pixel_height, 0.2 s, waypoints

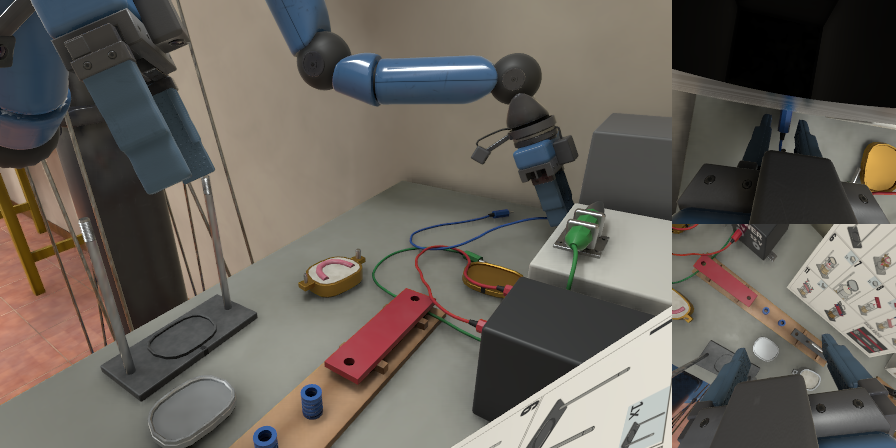R -119 95 313, 37 91 -21, 14 -27 -95, 94. L 347 298 645, 35 90 -27, -62 0 -79, 32. Base. Camera 354, -2 42 91, 100 4 0

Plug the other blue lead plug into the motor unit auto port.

R180166259 L558208062500499500500 B500500500
